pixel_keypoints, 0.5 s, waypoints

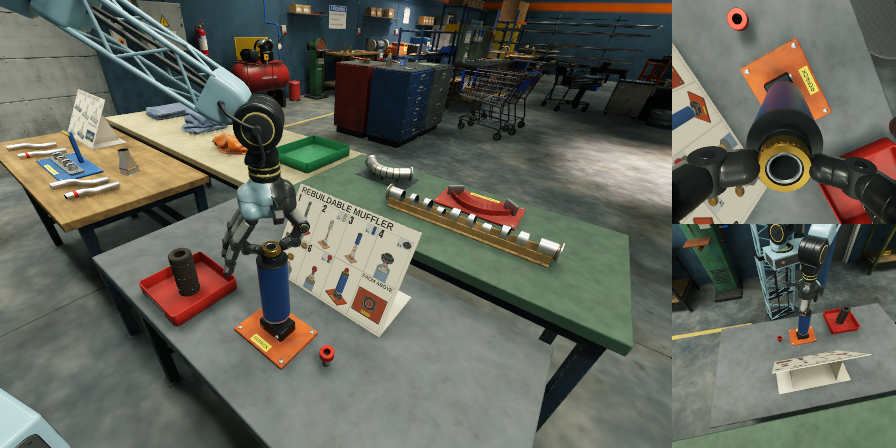R -143 57 688, -4 84 55, -93 16 -32, 35, tips 0 -30 158, 30 94 177, 0 28 160, -30 94 176. Base. Camera 702, 4 -84 -54

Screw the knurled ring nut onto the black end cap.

R432467499449534498422540500t500495500i500500500m500503500r500500500 B500500500
